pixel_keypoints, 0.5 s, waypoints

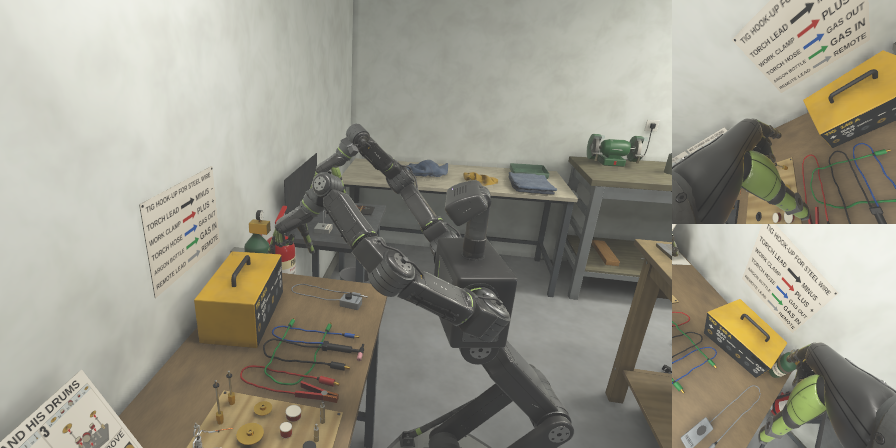R -32 -113 1600, -1 92 38, -100 0 -1, 72, tips 15 -12 123, 16 105 124, 6 44 74, -10 40 66, -21 39 60. L -129 73 1299, -1 92 38, 100 0 1, 72, tips 15 12 123, 15 -105 124, 6 -44 74, -10 -40 66, -21 -39 60. Base. Camera 947, 1 -92 -38

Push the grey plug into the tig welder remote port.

R489401503501451503478451503t500500500i500500500m500500500r500500500l500500500 L452477504468536503439536503t500500500i500500500m500500500r500500500l500500500 B580412431
